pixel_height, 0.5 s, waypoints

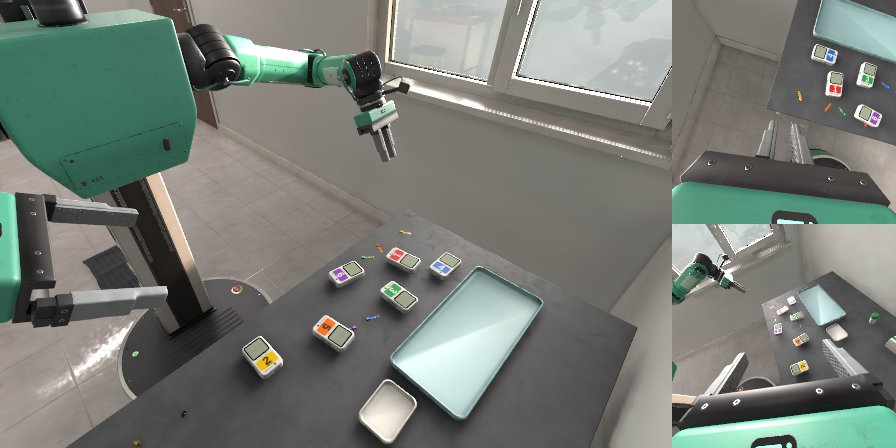R -211 243 256, 65 54 54, 55 16 -82, 110. L 125 413 788, 33 90 -28, -63 -1 -77, 20. Camera 589, -1 63 78, 100 2 0

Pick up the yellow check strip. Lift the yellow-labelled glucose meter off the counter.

R135252347500500500500 L388165156504489503500
